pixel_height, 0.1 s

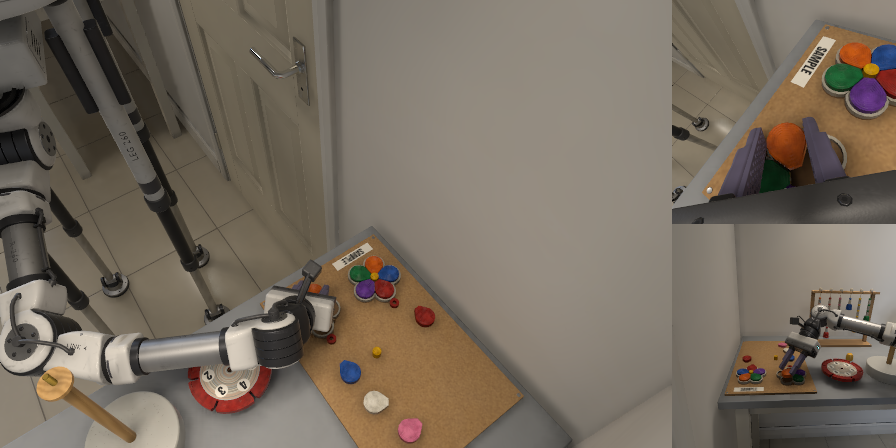R -59 819 451, 16 66 73, 98 0 -22, 35. Base. Camera 867, -2 81 59, 100 2 0

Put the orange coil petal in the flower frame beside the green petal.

R311289045500496500495
